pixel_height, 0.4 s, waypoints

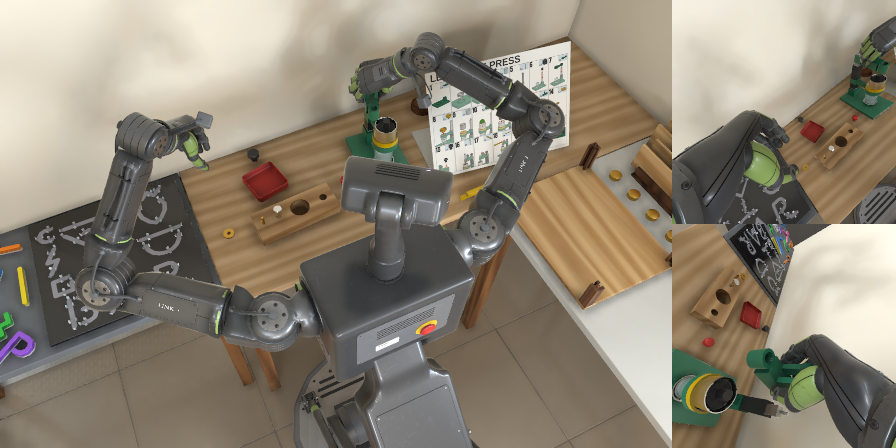R 58 1022 1070, -9 89 46, -98 -1 -18, 26, tips 16 26 124, 22 67 126, 4 67 125, -12 63 122, -27 62 110. L -294 897 775, 25 97 5, 15 1 -99, 35, tips 16 -21 125, 21 -72 125, 5 -72 125, -13 -72 122, -27 -75 109. Base. Camera 1309, -2 83 56, 100 3 0

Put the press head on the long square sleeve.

R380077303501481500485t500529489i499481494m500491497r500495498l500500500 L202155411500500500501t500500500i500499500m500500500r500500500l500500500 B500500500
